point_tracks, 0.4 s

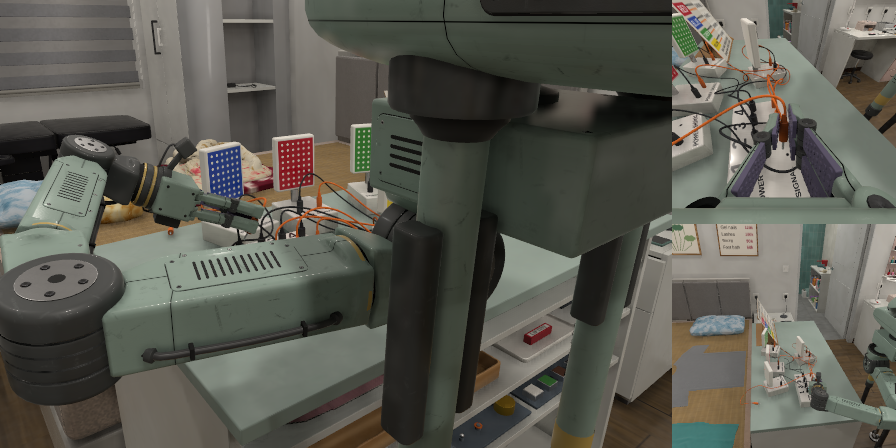R -140 -14 841, 84 26 47, 39 32 -86, 11. Base. Camera 1272, 1 -93 -36
0: (172.6, 192.7, 0.784)
1: (244.6, 211.5, 0.854)
2: (249.3, 217.4, 0.828)
base: (0.000, 0.000, 0.000)

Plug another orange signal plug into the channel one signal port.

0: (180.9, 208.6, 0.791)
1: (255.0, 222.9, 0.852)
2: (257.8, 226.9, 0.835)
